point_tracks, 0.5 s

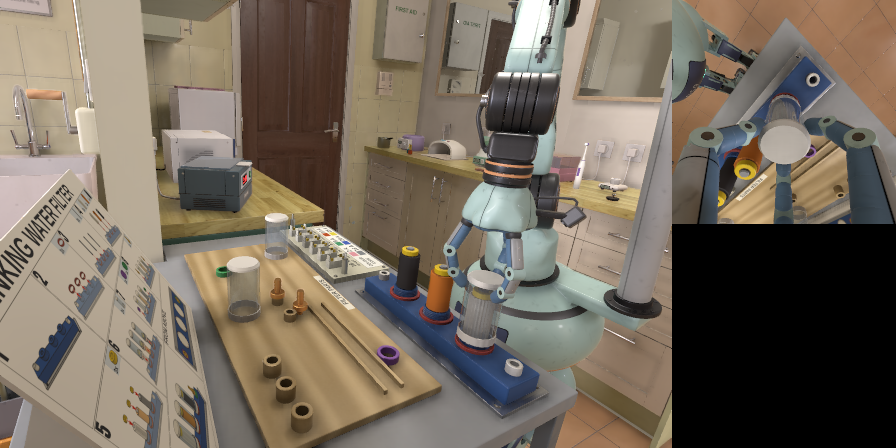R 220 86 555, -5 95 32, -76 17 -62, 47, tips 0 -32 146, 28 17 146, -27 15 146. Base. Camera 382, 6 -95 -31
0: (500.1, 202.9, 0.517)
1: (496.0, 275.8, 0.576)
2: (472.1, 288.0, 0.534)
3: (0.000, -0.032, 0.146)
4: (0.028, 0.017, 0.146)
5: (-0.027, 0.015, 0.146)
base: (0.000, 0.000, 0.000)

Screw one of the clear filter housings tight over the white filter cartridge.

0: (500.7, 203.3, 0.516)
1: (504.7, 286.7, 0.543)
2: (466.4, 278.1, 0.564)
3: (0.000, -0.008, 0.136)
4: (0.000, 0.000, 0.132)
5: (0.001, 0.001, 0.132)
